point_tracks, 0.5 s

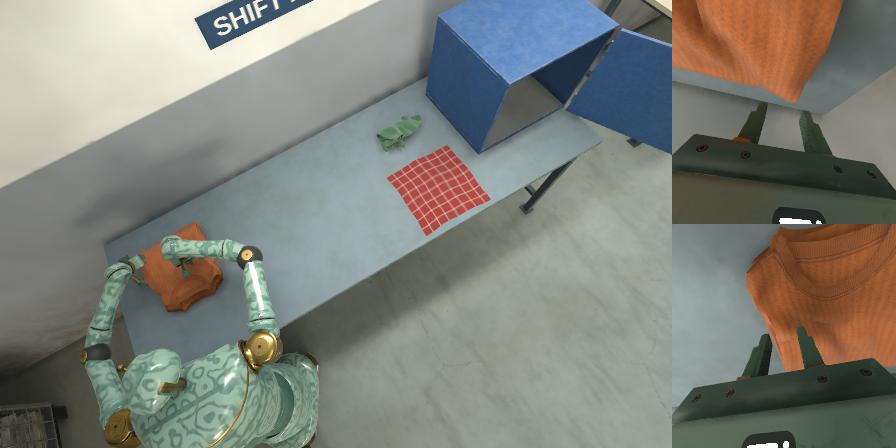R -588 148 1534, 4 29 96, -87 49 -11, 36. L -848 156 1559, -20 -17 97, -86 50 -9, 46. Base. Camera 1547, -11 -38 -92
0: (182.3, 252.2, 1.420)
1: (200.8, 254.9, 1.538)
2: (188.7, 261.5, 1.531)
10: (125.9, 267.5, 1.444)
11: (128.7, 263.5, 1.556)
12: (142.8, 255.6, 1.562)
base: (0.000, 0.000, 0.000)

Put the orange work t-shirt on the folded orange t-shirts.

0: (188.5, 257.2, 1.464)
1: (206.7, 261.1, 1.579)
2: (194.9, 267.5, 1.573)
10: (132.6, 266.6, 1.504)
11: (134.1, 261.2, 1.614)
12: (147.3, 253.8, 1.620)
